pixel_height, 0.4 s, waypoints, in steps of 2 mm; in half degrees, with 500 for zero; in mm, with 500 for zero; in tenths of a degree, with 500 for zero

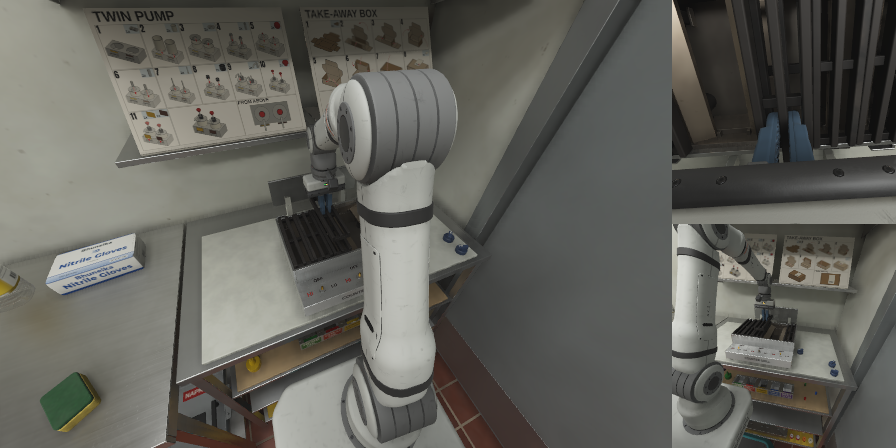R -32 466 565, 1 100 0, -92 0 -38, 9. Base. Camera 1542, 0 68 73, 100 0 0

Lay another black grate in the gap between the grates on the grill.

R355206534501500501492 B500500500
